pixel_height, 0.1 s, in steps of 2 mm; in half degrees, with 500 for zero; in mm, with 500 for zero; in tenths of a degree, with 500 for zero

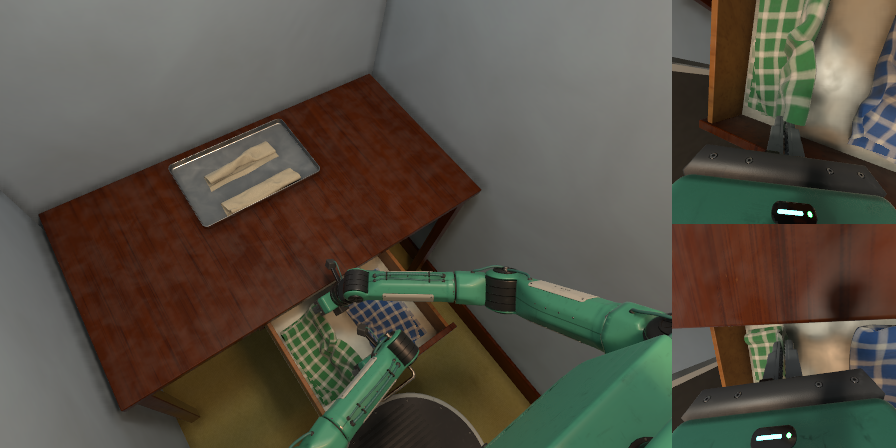R 56 1229 394, -44 90 -3, 71 37 60, 5. L 172 1228 214, -38 92 -11, 74 37 56, 3. Base. Camera 1996, 8 87 49, 100 -9 0

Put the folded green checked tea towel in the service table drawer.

R318307382500500500499 L358370382500500500497 B500500500
